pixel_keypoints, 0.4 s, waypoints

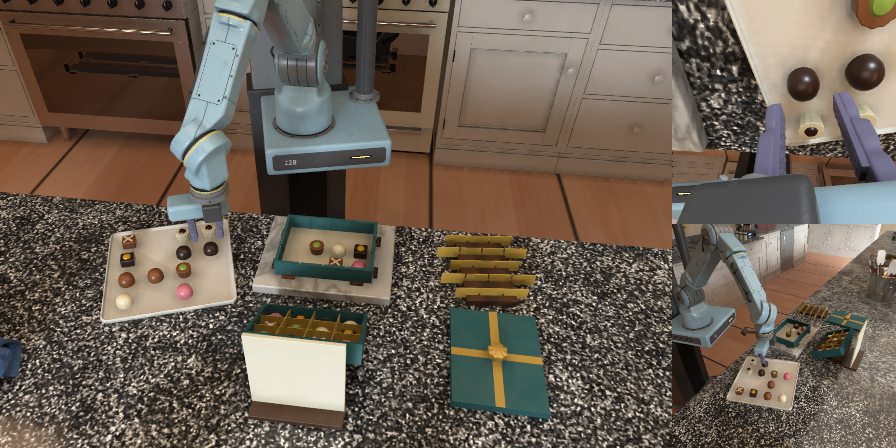R -228 15 1073, 0 76 65, -98 13 -16, 36. Base. Camera 761, 0 -76 -65

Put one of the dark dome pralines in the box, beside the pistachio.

R373456522396525520367532520 B500500500
